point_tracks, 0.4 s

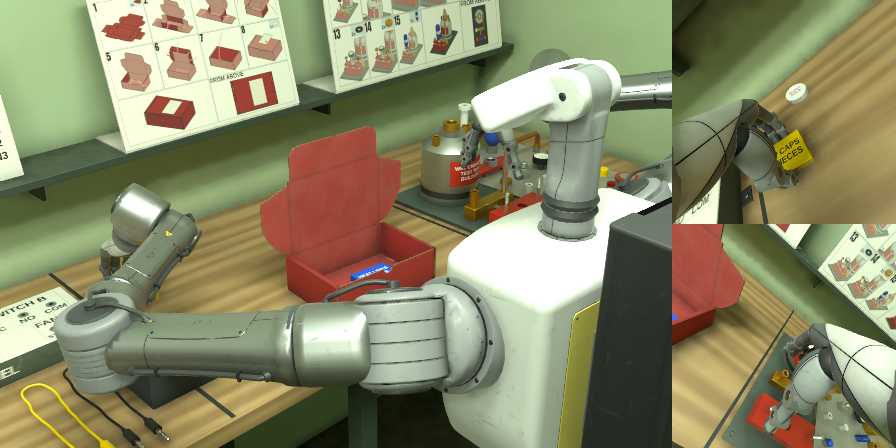R 309 -114 1657, 2 90 43, -71 -29 64, 104, tips 9 -10 133, 25 110 136, 6 113 135, -12 114 131. L -369 125 1517, 2 90 43, 61 33 -72, 49, tips 13 -17 134, 25 -82 135, 6 -83 135, -11 -83 131. Base. Camera 1573, -2 -90 -43
0: (493.0, 108.7, 1.605)
1: (515.6, 174.1, 1.617)
2: (464.2, 158.9, 1.696)
3: (0.009, -0.010, 0.133)
4: (0.025, 0.110, 0.136)
5: (0.006, 0.113, 0.135)
6: (-0.012, 0.114, 0.131)
10: (125.5, 232.4, 1.466)
11: (142.1, 298.6, 1.492)
12: (125.8, 283.9, 1.542)
13: (0.013, -0.017, 0.134)
14: (0.025, -0.082, 0.135)
15: (0.006, -0.083, 0.135)
16: (-0.011, -0.083, 0.131)
base: (0.000, 0.000, 0.000)

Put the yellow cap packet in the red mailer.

0: (493.0, 108.7, 1.605)
1: (515.4, 174.1, 1.617)
2: (464.1, 158.8, 1.696)
4: (0.024, 0.112, 0.135)
10: (125.4, 218.5, 1.445)
11: (140.5, 284.3, 1.477)
12: (127.4, 272.9, 1.517)
13: (0.013, -0.039, 0.130)
14: (0.024, -0.069, 0.133)
15: (0.006, -0.075, 0.134)
16: (-0.011, -0.080, 0.131)
